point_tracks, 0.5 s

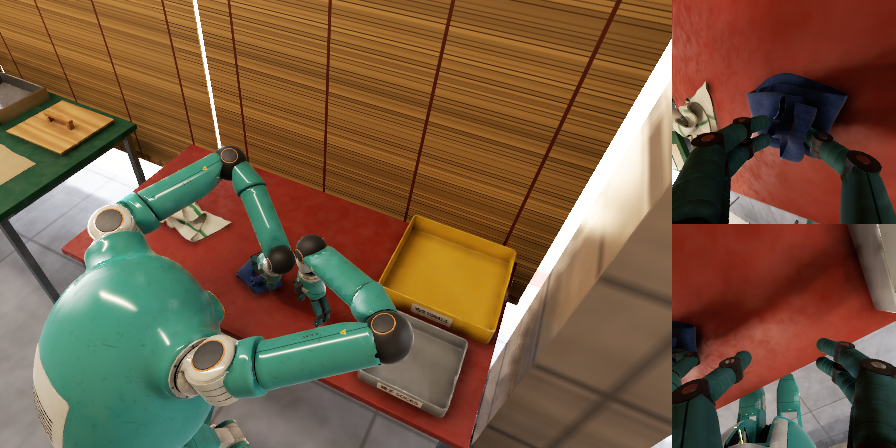R -67 223 1192, -5 70 71, 58 60 -55, 72, tips 0 -45 146, 12 44 147, -12 44 147. L -224 147 1352, -36 23 90, 43 90 -6, 32, tips 0 26 145, 12 -24 146, -12 -22 146. Base. Camera 1135, 4 -70 -72
0: (310.1, 279.3, 1.106)
1: (300.2, 295.0, 1.217)
2: (319.3, 319.3, 1.167)
3: (0.000, -0.045, 0.146)
4: (0.012, 0.044, 0.147)
5: (-0.012, 0.044, 0.147)
10: (269.8, 266.0, 1.244)
11: (264.3, 279.7, 1.350)
12: (256.9, 264.0, 1.353)
13: (0.000, 0.026, 0.145)
14: (0.012, -0.024, 0.146)
15: (-0.012, -0.022, 0.146)
base: (0.000, 0.000, 0.000)

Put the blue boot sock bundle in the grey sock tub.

0: (310.1, 279.4, 1.107)
1: (300.2, 295.0, 1.217)
2: (319.4, 319.4, 1.167)
3: (0.000, -0.046, 0.146)
10: (269.8, 265.3, 1.241)
11: (265.0, 280.2, 1.347)
12: (257.0, 263.5, 1.351)
13: (0.000, 0.027, 0.145)
14: (0.012, -0.026, 0.146)
15: (-0.012, -0.026, 0.146)
